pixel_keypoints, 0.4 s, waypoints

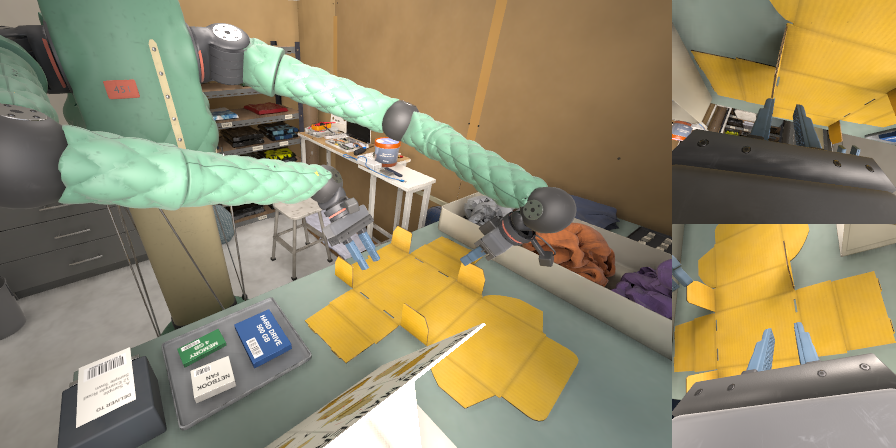R 78 86 735, 51 86 4, -73 45 -51, 29. L 325 80 753, -35 51 79, -77 32 -55, 28. Base. Camera 560, 0 -86 -51

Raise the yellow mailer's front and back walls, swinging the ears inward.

R486493599520544565503558560 L682532509630555515641544514 B500500500
